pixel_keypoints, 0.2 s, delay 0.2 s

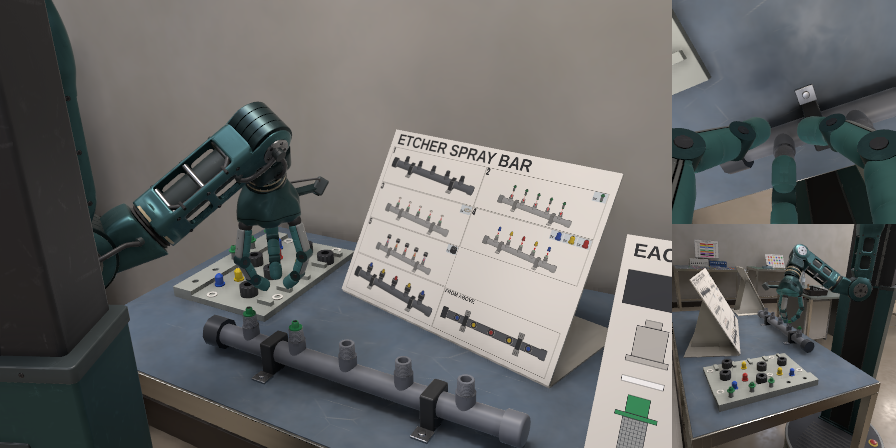R -89 78 1000, 7 93 35, 10 35 -93, 24, tips 0 -20 152, 17 10 153, -18 10 152. Base. Camera 556, -6 -93 -37

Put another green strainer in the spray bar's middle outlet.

R412438605414535599426548604t500500500i500500500m500501500 B500500500
